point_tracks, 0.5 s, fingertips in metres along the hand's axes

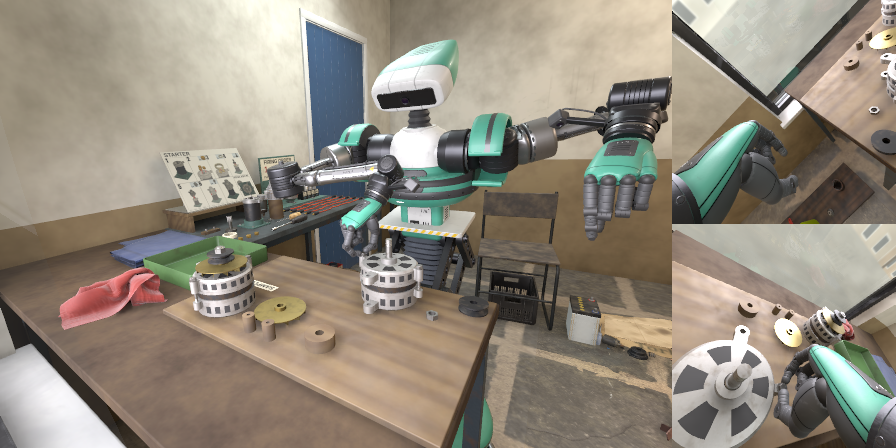R 61 77 767, 7 96 26, -89 18 -42, 2, tips 16 34 106, 19 57 108, 7 45 63, -10 43 56, -22 41 51. L 404 6 495, 5 97 25, 72 -21 66, 19, tips 15 -23 124, 15 -71 125, 6 -44 74, -10 -40 66, -21 -39 60. Base. Camera 371, -5 -97 -25
0: (357.8, 206.3, 0.736)
1: (364.3, 254.0, 0.771)
2: (356.6, 256.0, 0.762)
3 thumb: (0.016, 0.034, 0.106)
4 index: (0.019, 0.057, 0.108)
5 middle: (0.007, 0.045, 0.063)
6 ring: (-0.010, 0.043, 0.056)
7 little: (-0.022, 0.041, 0.051)
10: (607.0, 147.5, 0.466)
11: (597.0, 224.0, 0.508)
12: (592.3, 229.4, 0.483)
13 thumb: (0.015, -0.023, 0.124)
14 index: (0.015, -0.071, 0.125)
15 middle: (0.006, -0.044, 0.074)
16 ring: (-0.010, -0.040, 0.066)
17 little: (-0.021, -0.039, 0.060)
base: (0.000, 0.000, 0.000)

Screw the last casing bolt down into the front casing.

0: (357.9, 206.5, 0.735)
1: (363.7, 254.3, 0.771)
2: (356.6, 256.1, 0.762)
3 thumb: (0.018, 0.043, 0.102)
4 index: (0.020, 0.048, 0.103)
5 middle: (0.007, 0.044, 0.063)
6 ring: (-0.010, 0.044, 0.056)
7 little: (-0.021, 0.041, 0.051)
10: (607.2, 147.6, 0.465)
11: (597.1, 224.2, 0.508)
12: (592.3, 229.6, 0.482)
16 ring: (-0.010, -0.040, 0.065)
